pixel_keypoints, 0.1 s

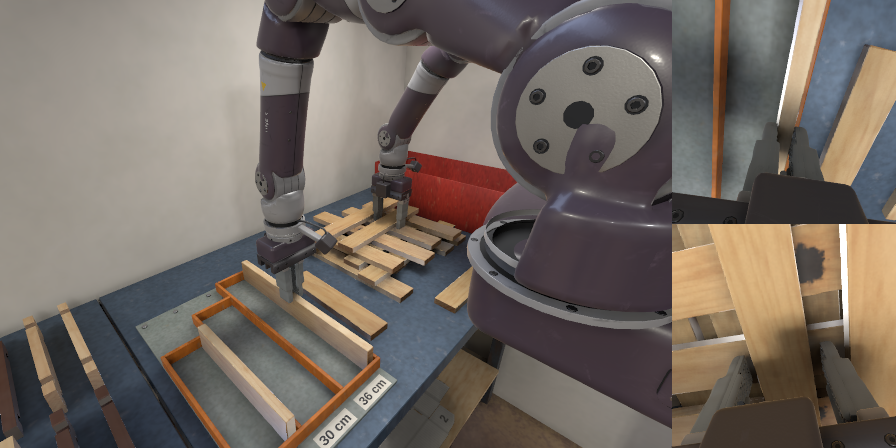R 144 -12 924, 2 89 45, -73 -29 61, 63. L -84 127 643, 2 89 45, 70 -33 63, 13. Base. Camera 456, -2 -90 -44

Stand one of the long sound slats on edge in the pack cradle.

R554429500559496513545488487 L449515499464590507445608492 B500500500
